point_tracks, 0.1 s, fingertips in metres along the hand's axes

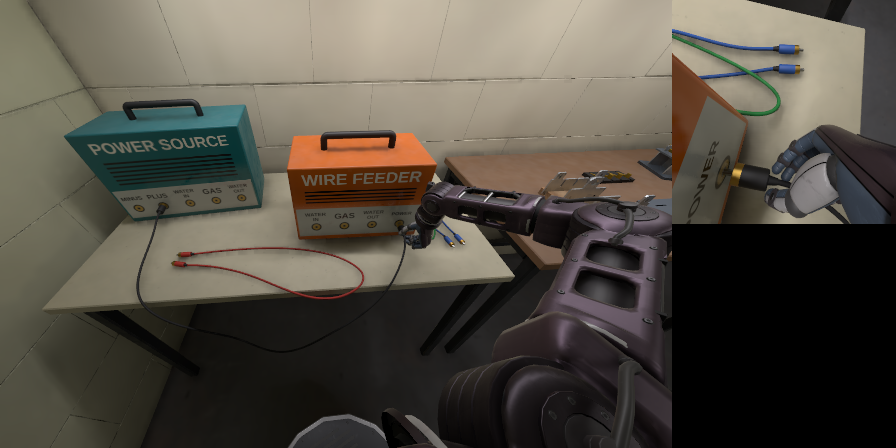R 212 38 688, -57 24 79, 71 63 31, 15, tips 13 26 105, 20 53 106, 5 53 106, -8 34 55, -18 33 50. Base. Head -28 43. Camera 1360, 0 -73 -68
0: (440.6, 226.3, 0.594)
1: (400.5, 231.7, 0.683)
2: (407.5, 238.7, 0.694)
3 thumb: (0.013, 0.026, 0.105)
4 index: (0.020, 0.053, 0.106)
5 middle: (0.005, 0.053, 0.106)
6 ring: (-0.008, 0.034, 0.055)
7 little: (-0.018, 0.033, 0.050)
base: (0.000, 0.000, 0.000)
head: (-0.483, 0.750)

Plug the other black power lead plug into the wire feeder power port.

0: (440.6, 226.2, 0.594)
1: (401.5, 232.7, 0.684)
2: (406.5, 237.7, 0.692)
3 thumb: (0.013, 0.032, 0.105)
4 index: (0.020, 0.047, 0.106)
5 middle: (0.005, 0.048, 0.105)
